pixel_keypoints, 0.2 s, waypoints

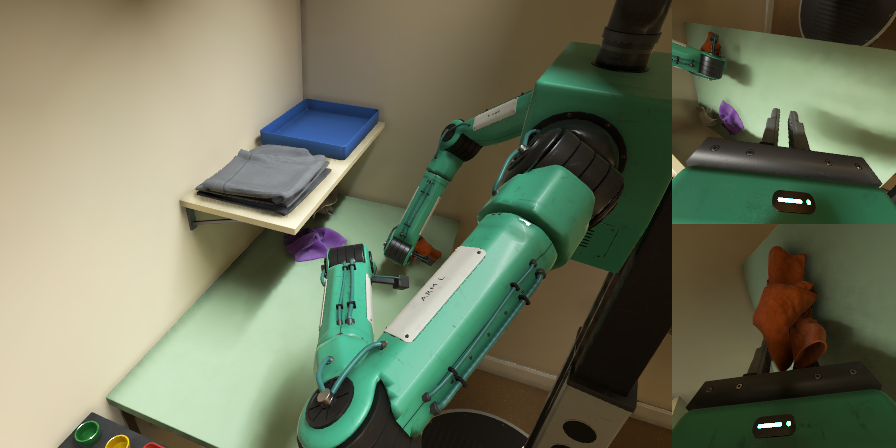R 256 73 1519, 32 -4 95, -21 97 11, 35. L 60 169 967, 17 46 87, -33 86 -39, 13. Base. Camera 953, 2 -83 -56

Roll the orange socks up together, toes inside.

R565536485573519486569542486 L519585499 B500500500
